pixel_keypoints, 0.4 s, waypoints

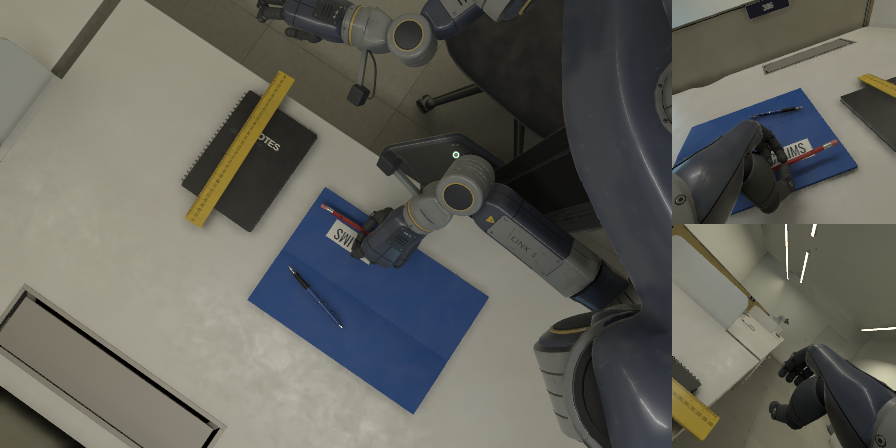R -95 -329 878, -57 -19 80, -73 -31 -60, 37, tips 15 21 124, 21 73 125, 4 73 126, -12 74 122, -28 75 109. L 46 16 923, -31 -10 95, 51 -85 8, 0, tips 18 -35 106, 19 -52 108, 7 -44 64, -10 -42 57, -22 -41 52. Camera 943, 0 -9 -100

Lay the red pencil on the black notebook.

Rt500500500m500500500r500499500l501500499 L542516456519493462512507462t501498499i500503498m500500503r500500502l500500502
